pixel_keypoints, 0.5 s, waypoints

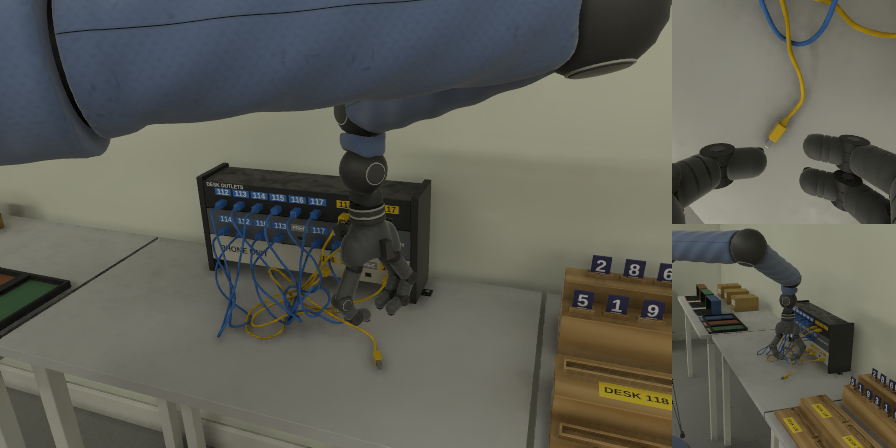R 70 158 978, 10 93 36, 79 -29 54, 27, tips 0 -25 158, 15 24 160, -15 24 160. Base. Camera 624, -4 -92 -39

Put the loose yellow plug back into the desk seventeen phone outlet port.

R538605538530702533553687533t500500500i500500500m500499500 B500500500
